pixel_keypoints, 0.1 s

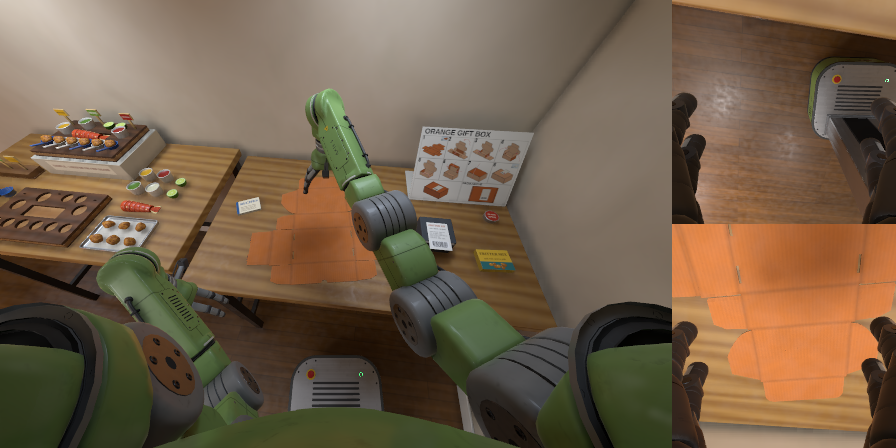R -25 -123 738, 0 58 81, -100 0 0, 126, tips 18 -74 147, 18 74 147, -18 74 147, -18 -74 147. L -397 238 640, 0 58 81, 100 0 0, 126, tips 18 74 147, 18 -74 147, -18 -74 147, -18 74 147. Base. Head 0 54. Camera 1623, 0 -58 -82

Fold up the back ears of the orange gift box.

R490398499513443499469443499 L336602499386622499336623499 B539509514
